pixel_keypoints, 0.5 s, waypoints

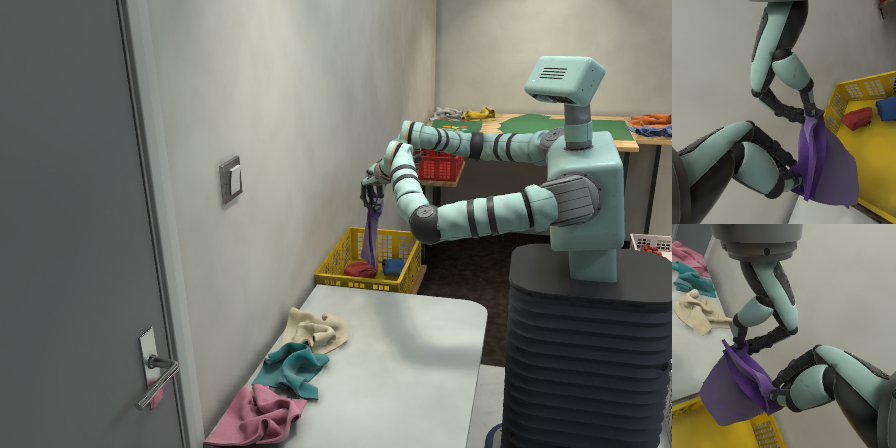R 121 -91 1919, -5 94 34, -98 2 -19, 3, tips 13 34 104, 18 48 106, 3 50 104. L 102 -53 1861, -2 91 42, 72 30 -63, 2, tips 13 -24 104, 18 -39 105, 3 -38 105. Base. Camera 997, -3 -93 -36

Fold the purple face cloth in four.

R542395500542453500538453501t502520491i499484493m500494498 L536413500536472501532471498t502478492i497514493m501507496 B501408500
